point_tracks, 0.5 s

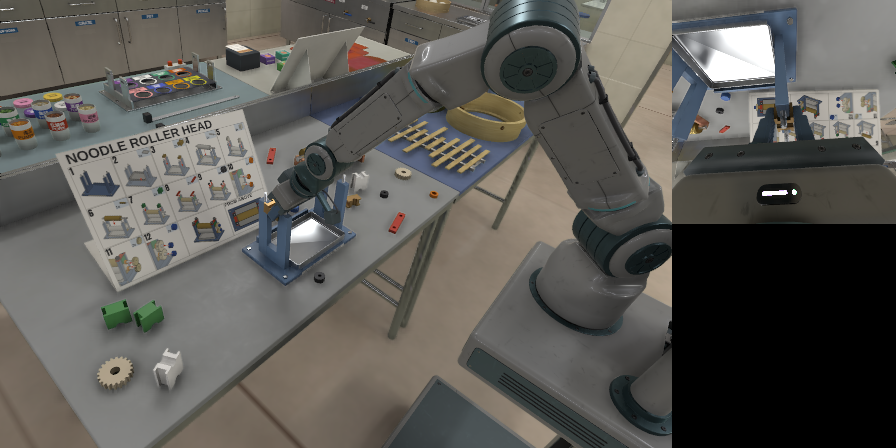R -122 -28 887, -50 40 77, -65 41 -64, 25. Base. Camera 717, 12 -77 -63
0: (302.9, 183.8, 0.795)
1: (286.2, 206.2, 0.902)
2: (270.8, 214.4, 0.873)
base: (0.000, 0.000, 0.000)

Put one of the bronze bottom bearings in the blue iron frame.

0: (312.1, 212.5, 0.815)
1: (285.7, 216.4, 0.918)
2: (271.6, 224.3, 0.891)
